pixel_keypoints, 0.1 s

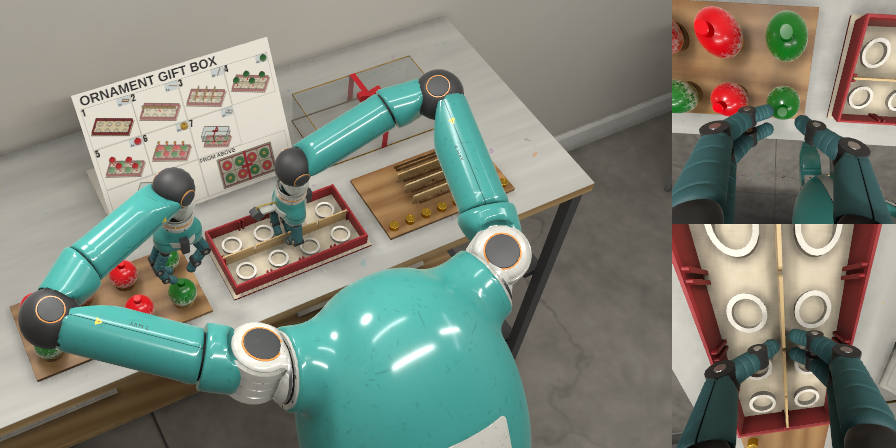R -103 20 1900, -11 54 84, -47 -77 43, 9, tips 0 -14 145, 12 13 146, -12 13 146. L -293 86 1736, -8 62 78, 88 -32 35, 23, tips 0 21 145, 12 -19 147, -12 -19 147. Base. Camera 1543, 5 -62 -79

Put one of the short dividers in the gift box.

R453463498454521497445501499t500498501i500501500m500501500 L342508500355562499335571501t500500500i500500500m500500500 B500500500
